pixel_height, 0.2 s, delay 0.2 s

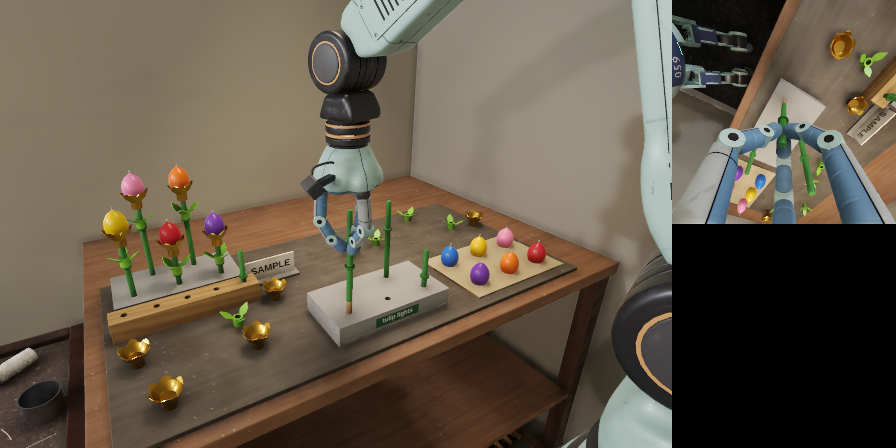R 13 283 557, 0 100 0, -49 0 87, 4, tips 0 -11 146, 7 4 146, -10 5 146. Base. Camera 452, -1 41 91, 100 2 0

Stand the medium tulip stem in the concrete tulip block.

R347257145500500500496t500509495i489493493m512493492
